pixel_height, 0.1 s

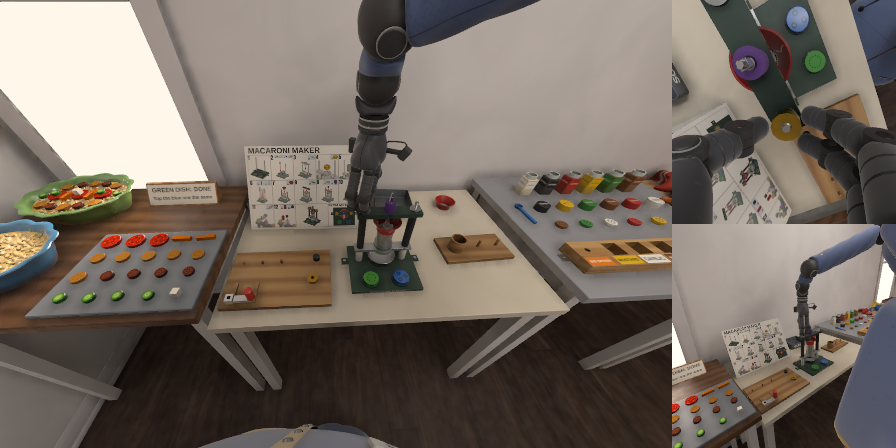R 74 342 470, 0 100 1, -46 0 -89, 30, tips 0 -27 176, 15 26 178, -15 25 178. Head 8 42. Camera 588, 0 67 74, 100 0 0

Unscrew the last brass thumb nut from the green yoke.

R364199246500548500502t500499500i500501500m500501500
